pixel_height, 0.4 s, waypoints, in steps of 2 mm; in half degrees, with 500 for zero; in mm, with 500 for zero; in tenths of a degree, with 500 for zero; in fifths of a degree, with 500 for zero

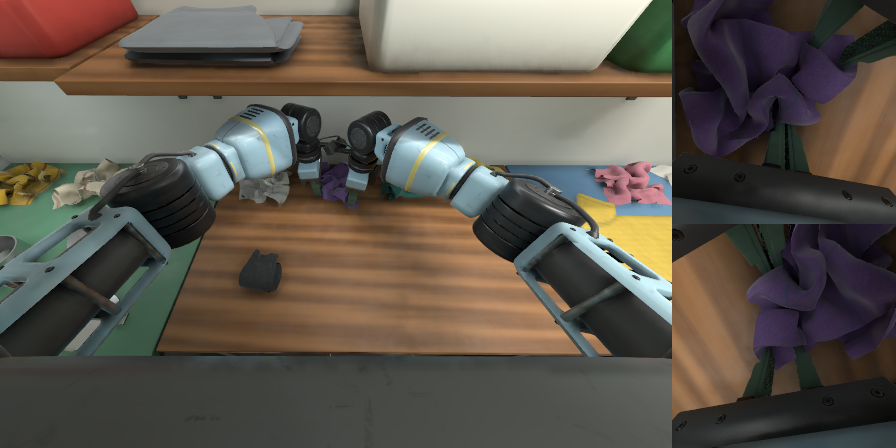R 46 475 434, -11 99 3, 21 -1 98, 26. L -54 475 464, 11 99 0, -2 0 -100, 2. Base. Head 0 54. Camera 1269, 0 81 58, 100 0 0

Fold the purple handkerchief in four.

R351196399499501500512 L316190395501500500504 B500500500 E500500
